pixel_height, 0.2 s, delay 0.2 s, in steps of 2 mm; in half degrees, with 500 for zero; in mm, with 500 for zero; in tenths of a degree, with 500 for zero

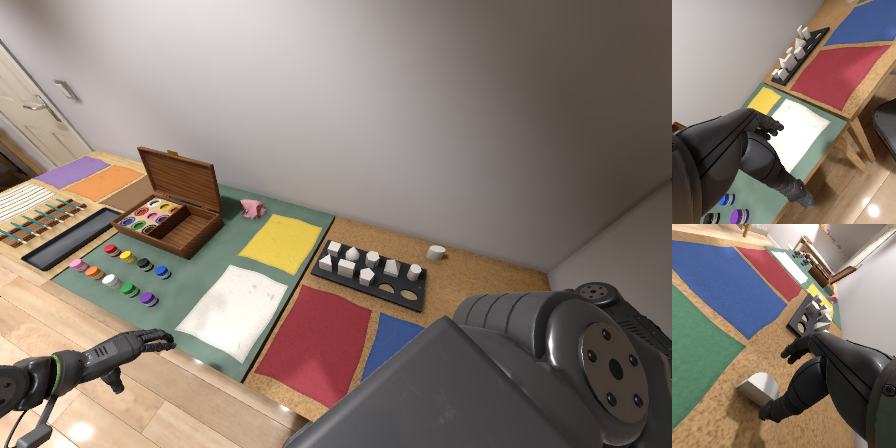R 466 634 226, 0 100 1, -94 0 34, 67, tips 12 0 105, 20 79 105, 5 79 105, -8 34 56, -18 33 50. L -389 533 108, 0 100 0, -60 0 -80, 81, tips 13 10 103, 18 -89 104, 3 -90 105, -11 -90 102, -24 -88 86. Base. Camera 1495, 0 72 69, 100 0 0

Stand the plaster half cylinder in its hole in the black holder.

R503325424499499499501t500500500i500500500m500500500r500500500l500500500 L145364481500500500500t500500500i500500500m500500500l500500500 B500500500
